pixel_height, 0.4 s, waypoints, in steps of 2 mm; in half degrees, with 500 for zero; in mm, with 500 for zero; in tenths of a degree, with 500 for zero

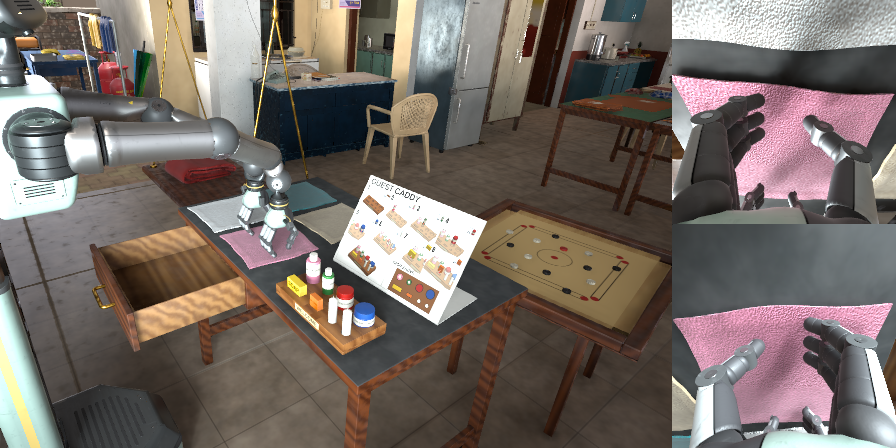R -154 738 1289, 0 100 -1, -83 0 -56, 45, tips 0 -32 145, 23 31 147, 0 30 147, -23 30 146. L -251 739 1435, 0 100 0, 83 0 56, 45, tips 0 32 145, 23 -30 147, 0 -31 146, -23 -30 147. Base. Camera 1565, 2 45 89, 100 -4 0

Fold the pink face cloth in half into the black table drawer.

R279248411500500500501t500500500i500500500m500500500r500500500 L256227410500500500501t500501500i500500500m500501500r500500500 B500500500
